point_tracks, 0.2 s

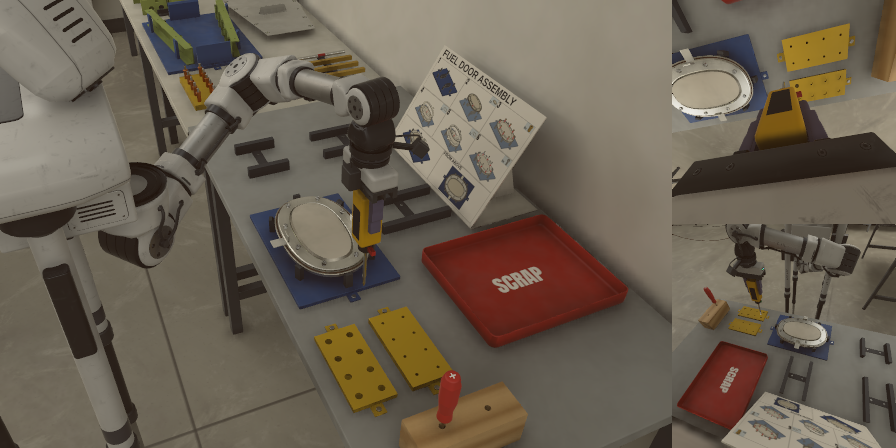R 55 -10 1121, -1 79 61, 42 56 -71, 42. Base. Camera 1788, 1 -79 -62
0: (369.3, 158.3, 1.047)
1: (358.4, 207.4, 1.143)
2: (374.6, 227.0, 1.099)
base: (0.000, 0.000, 0.000)

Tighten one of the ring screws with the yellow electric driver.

0: (349.6, 143.4, 1.082)
1: (341.4, 193.6, 1.174)
2: (354.0, 209.1, 1.137)
